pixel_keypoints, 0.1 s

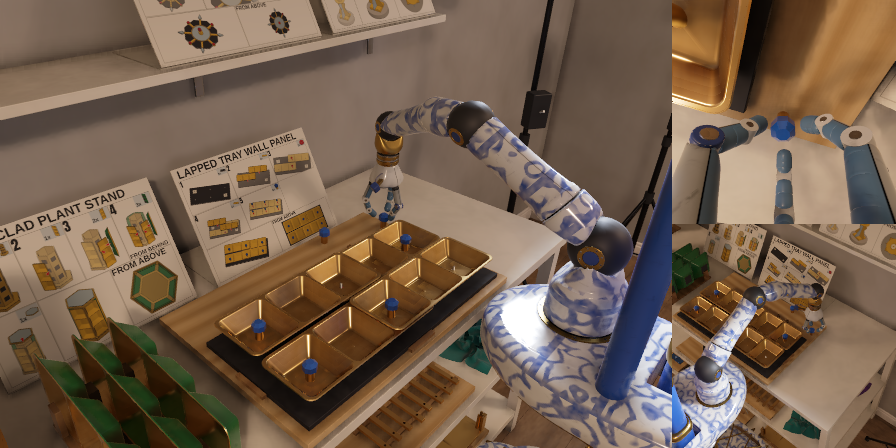R 134 -35 1536, -2 86 50, -59 -41 69, 41, tips 0 -28 147, 24 14 147, -25 15 147. Base. Camera 810, 1 -87 -50

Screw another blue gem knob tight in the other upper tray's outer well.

R549428504554492504540479504t500500500i500500500m500500500 B500500500
